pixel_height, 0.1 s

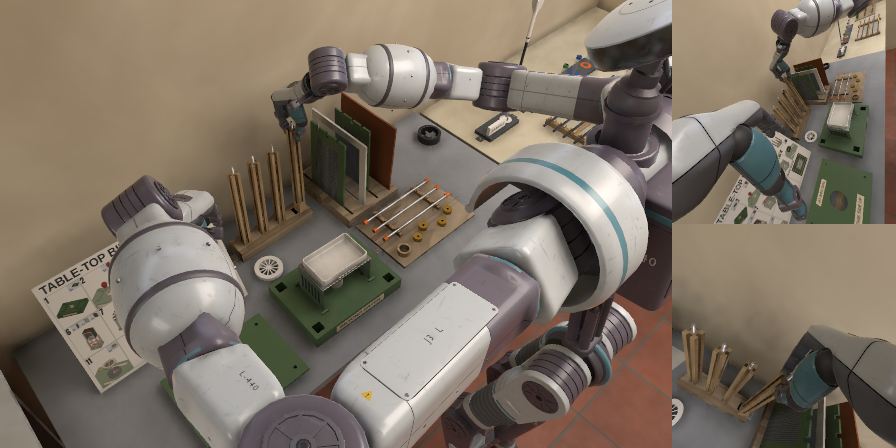R -112 941 1137, 1 100 0, -69 1 73, 6, tips 21 40 153, 23 77 155, 9 56 79. L -240 814 654, 0 100 0, -6 0 -100, 119, tips 22 14 152, 30 -130 154, 6 -130 154. Base. Camera 1241, 0 75 66, 100 0 0

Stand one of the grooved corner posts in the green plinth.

R298128313499492500494t502520493i503480493m500499501 L203248428 B500500500
